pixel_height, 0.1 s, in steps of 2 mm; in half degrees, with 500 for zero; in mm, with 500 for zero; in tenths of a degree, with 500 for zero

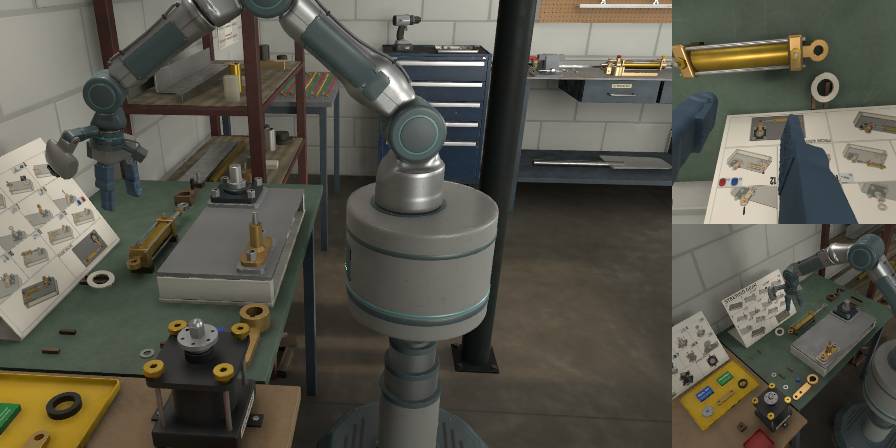R -495 464 1137, -15 99 4, -43 -3 -90, 64. Base. Camera 1441, 0 41 91, 100 0 0

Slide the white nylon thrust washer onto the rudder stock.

R090221477501508505500 B500500500
